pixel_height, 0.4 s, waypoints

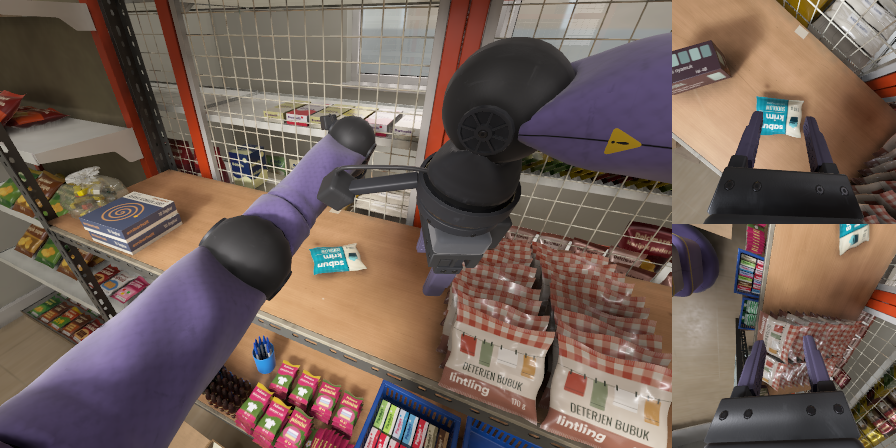R 97 204 234, 2 94 33, 4 -33 94, 40. L 2 270 511, -11 79 60, 98 0 18, 44. Camera 443, 0 55 83, 100 0 0

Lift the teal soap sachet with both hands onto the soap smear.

R423245225522561525500 L336194173
